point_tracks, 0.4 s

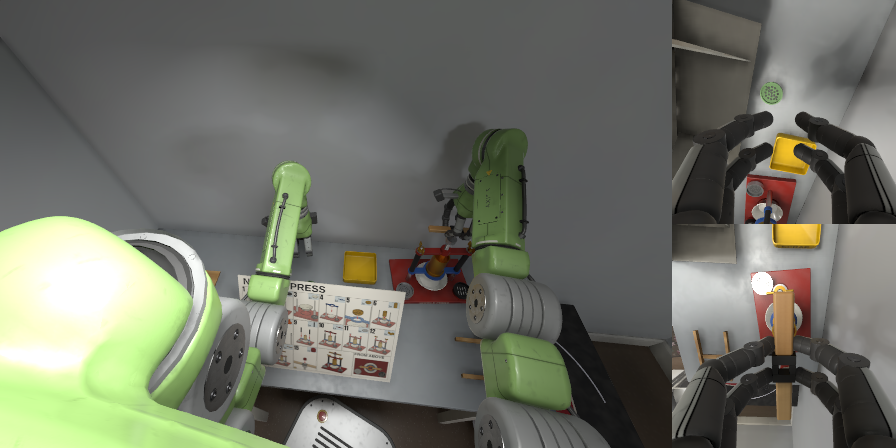R 321 14 707, 0 64 77, 4 -77 64, 12, tips 18 -14 146, 18 15 146, -18 17 146, -18 -18 146. L -97 65 760, 0 64 77, -12 -76 63, 21, tips 19 18 147, 18 -19 147, -18 -19 147, -18 18 147. Base. Head 28 50. Camera 855, 0 -64 -77
0: (470.9, 196.6, 0.615)
1: (454.6, 232.9, 0.697)
2: (451.6, 223.6, 0.718)
3: (0.018, -0.014, 0.146)
4: (0.018, 0.015, 0.146)
5: (-0.018, 0.017, 0.146)
6: (-0.018, -0.018, 0.146)
10: (297.0, 218.3, 0.668)
11: (301.5, 239.5, 0.773)
12: (302.1, 250.9, 0.748)
13: (0.019, 0.018, 0.147)
14: (0.018, -0.019, 0.147)
15: (-0.018, -0.019, 0.147)
16: (-0.018, 0.018, 0.147)
base: (0.000, 0.000, 0.000)
head: (0.488, 0.875)

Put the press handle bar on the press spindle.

0: (469.5, 200.3, 0.622)
1: (453.0, 234.1, 0.708)
2: (451.1, 228.3, 0.721)
3: (0.018, 0.000, 0.140)
4: (0.018, -0.005, 0.138)
5: (-0.018, -0.003, 0.138)
6: (-0.018, 0.003, 0.139)
10: (297.1, 218.4, 0.668)
11: (301.6, 239.5, 0.773)
12: (302.2, 250.9, 0.747)
15: (-0.018, -0.020, 0.147)
head: (0.486, 0.875)
